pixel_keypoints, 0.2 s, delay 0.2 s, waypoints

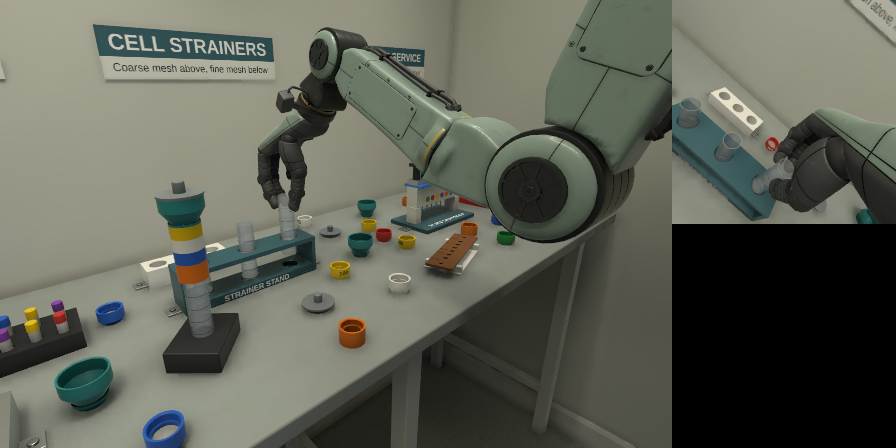R -91 -44 679, 3 94 33, -73 -20 66, 20, tips 20 36 148, 31 76 150, 8 74 149, -14 52 68. Base. Camera 320, -3 -94 -33

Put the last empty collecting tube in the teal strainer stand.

R445384511456483518447479504t501512497i499492498m500495498r500500500
